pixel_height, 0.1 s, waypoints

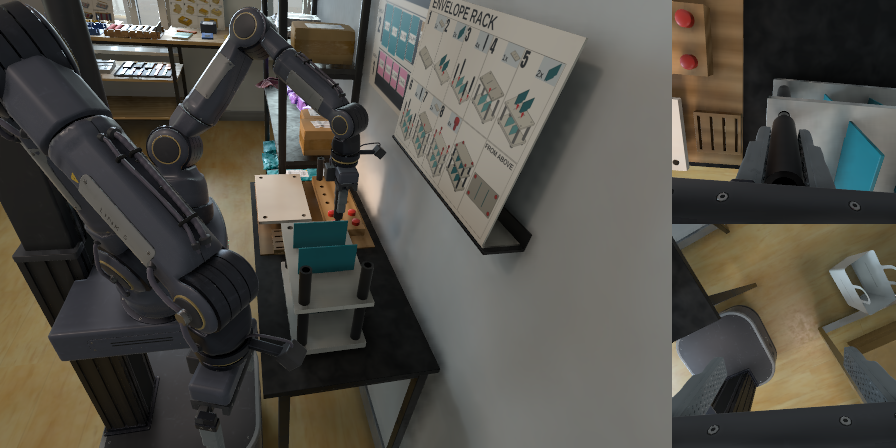R -100 531 287, 0 100 0, -14 0 -99, 110. L 57 539 823, 0 100 0, 20 0 -98, 25. Base. Camera 772, 5 59 81, 100 -9 0

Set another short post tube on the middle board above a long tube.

R232400241500499500500 L339205229500500499496 B500500500
